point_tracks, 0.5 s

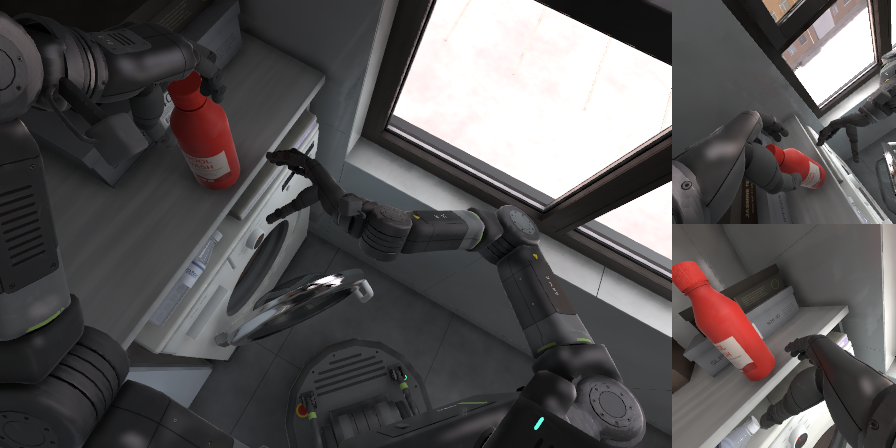R -113 -66 684, -94 12 32, -3 -96 27, 96, tips 15 -12 123, 21 106 124, 4 106 125, -12 107 122, -28 101 104. L -169 -128 440, -3 25 97, -56 79 -23, 60, tips 15 -9 124, 24 -85 126, 6 -84 125, -10 -41 66, -22 -39 59. Camera 1699, 10 -35 -93
0: (334.9, 175.4, 0.646)
1: (271.6, 216.9, 0.668)
2: (272.4, 156.5, 0.700)
3: (0.015, -0.012, 0.123)
4: (0.021, 0.106, 0.124)
5: (0.004, 0.106, 0.125)
6: (-0.012, 0.107, 0.122)
7: (-0.028, 0.101, 0.104)
10: (140.7, 37.7, 0.324)
11: (165.4, 138.5, 0.431)
12: (210.7, 87.9, 0.449)
13: (0.015, -0.009, 0.124)
14: (0.024, -0.085, 0.126)
15: (0.006, -0.084, 0.125)
16: (-0.010, -0.041, 0.066)
17: (-0.022, -0.039, 0.059)

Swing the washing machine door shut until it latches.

0: (354.9, 241.7, 0.706)
1: (306.3, 277.5, 0.763)
2: (302.6, 220.6, 0.781)
7: (-0.028, 0.104, 0.102)
10: (144.2, 47.2, 0.320)
11: (168.5, 147.0, 0.427)
12: (214.1, 95.7, 0.445)
14: (0.024, -0.084, 0.126)
17: (-0.021, -0.039, 0.059)
